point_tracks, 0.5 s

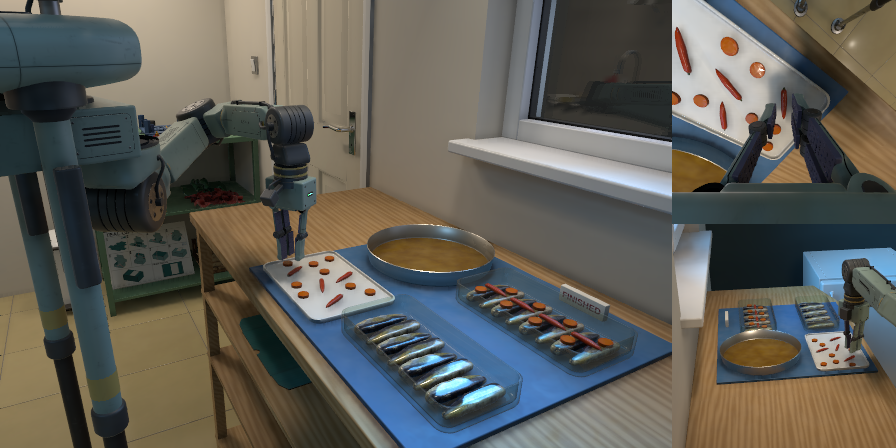R -86 51 1001, 0 94 34, -88 -17 45, 20. Base. Camera 451, 0 -94 -34
0: (290.2, 190.2, 0.961)
1: (300.2, 250.5, 0.993)
2: (283.3, 246.7, 1.010)
base: (0.000, 0.000, 0.000)

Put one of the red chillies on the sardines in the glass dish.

0: (290.4, 206.0, 0.971)
1: (300.2, 265.2, 1.003)
2: (283.7, 261.1, 1.021)
